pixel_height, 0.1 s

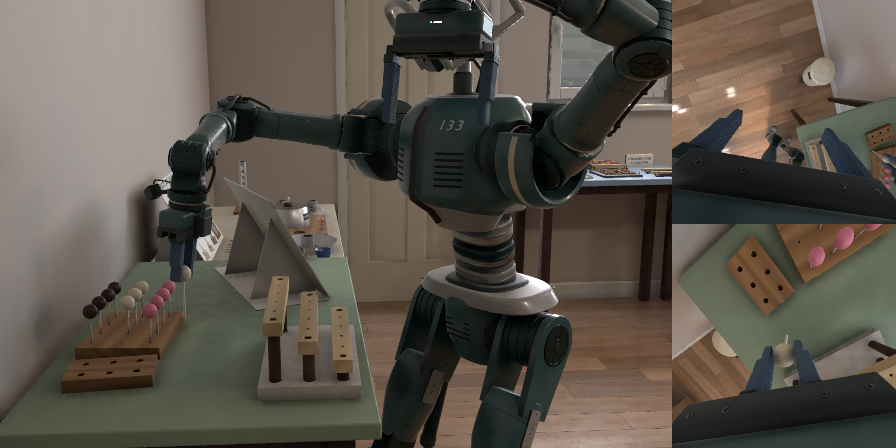R -285 360 1294, -13 99 2, 31 2 95, 28. L 121 59 918, -11 98 -18, -88 -1 47, 110. Base. Camera 567, 0 21 98, 100 2 0

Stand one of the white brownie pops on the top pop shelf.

R208264225498517499499 L434113508 B500500500
